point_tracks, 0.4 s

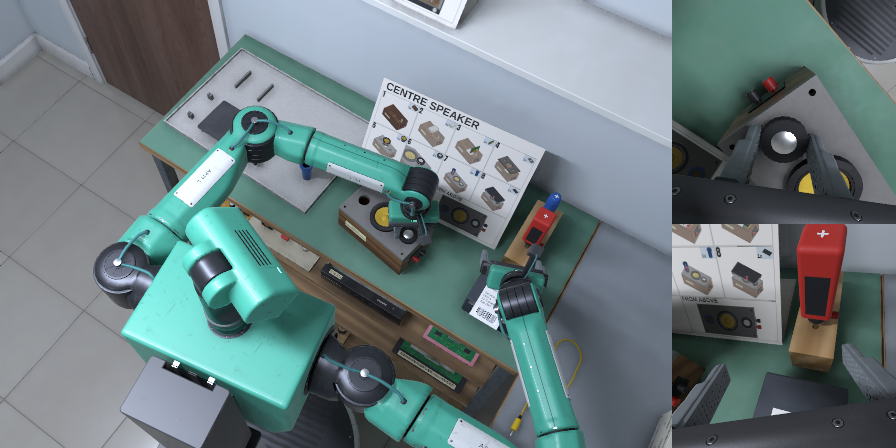R 394 83 1473, 17 -35 92, 97 20 -10, 110. L 175 22 1579, -1 48 88, -100 -1 -1, 45. Base. Camera 1506, 1 -47 -88
0: (514.9, 283.0, 1.363)
1: (481.5, 254.1, 1.480)
2: (539.5, 265.8, 1.467)
10: (413.5, 207.5, 1.474)
11: (394.1, 232.1, 1.579)
12: (421.1, 232.3, 1.580)
base: (0.000, 0.000, 0.000)

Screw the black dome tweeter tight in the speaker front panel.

0: (515.0, 283.0, 1.363)
1: (481.6, 254.1, 1.480)
2: (539.6, 265.9, 1.467)
10: (413.5, 207.8, 1.473)
11: (390.9, 232.2, 1.579)
12: (424.1, 232.8, 1.579)
